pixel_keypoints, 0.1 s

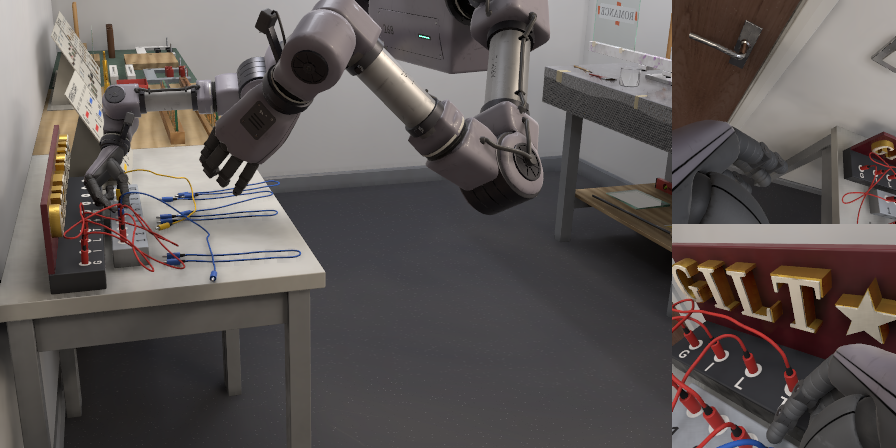R -462 -40 1806, 51 84 -19, -81 39 -44, 4, tips 15 33 125, 22 61 126, 5 43 73, -11 40 65, -27 38 58. L -127 -119 1162, -9 13 99, 76 -64 16, 96, tips 15 12 123, 26 -105 124, 5 -106 125, -16 -106 122, -40 -102 103. Base. Camera 648, 0 -94 -34

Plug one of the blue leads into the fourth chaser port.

R259399499290464500277473498t500499500i500500500m500500501r500500502l500500501 L405335500m500500500 B500500500
